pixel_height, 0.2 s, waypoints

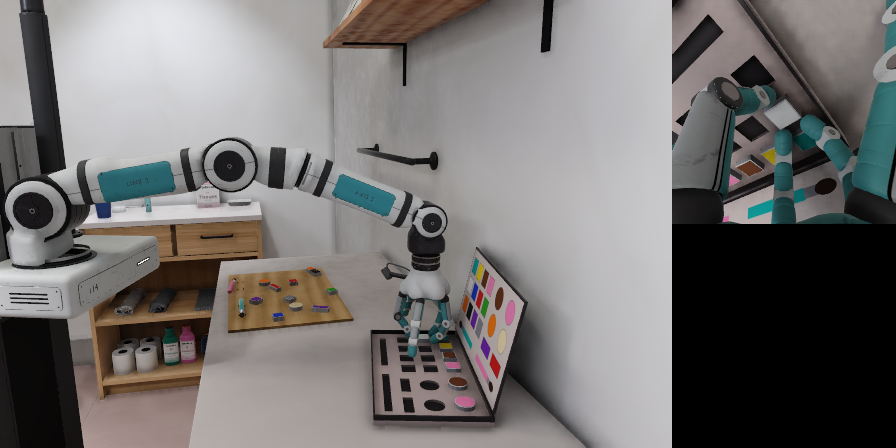R 182 448 994, -1 100 0, 100 1 -7, 34, tips 0 -26 147, 104 -34 136, 15 20 146, -15 20 147, -103 -34 137. Base. Camera 474, 0 20 98, 100 2 0

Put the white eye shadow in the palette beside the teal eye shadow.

R423332027500500500499t500503499i509497493m499500500r501499500l490497492 B500500500
